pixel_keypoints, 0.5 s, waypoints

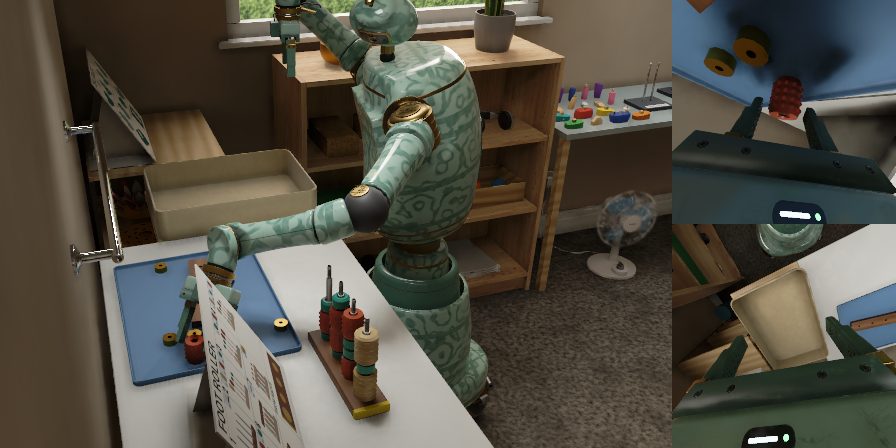R -123 -412 1876, -2 88 47, 16 47 -87, 110. L -281 233 1436, -30 94 -18, 90 21 -39, 57. Base. Camera 933, 1 -88 -47

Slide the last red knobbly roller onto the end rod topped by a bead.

R451193500 L380593503376686503344670503 B500500500
